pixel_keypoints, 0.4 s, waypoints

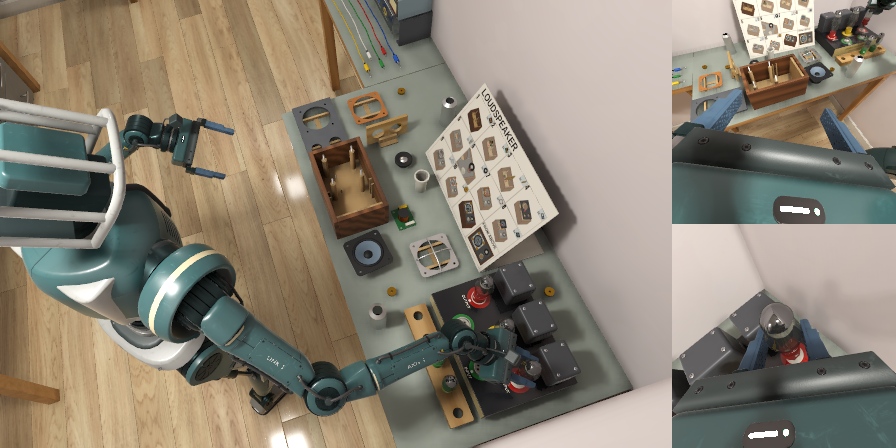R 432 327 1130, 84 44 32, -29 86 -41, 44. L -282 -179 1289, 92 21 34, -14 96 -23, 110. Base. Camera 1351, -9 -44 -89

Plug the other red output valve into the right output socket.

R652689502693704498691732505 L341375500 B500500500
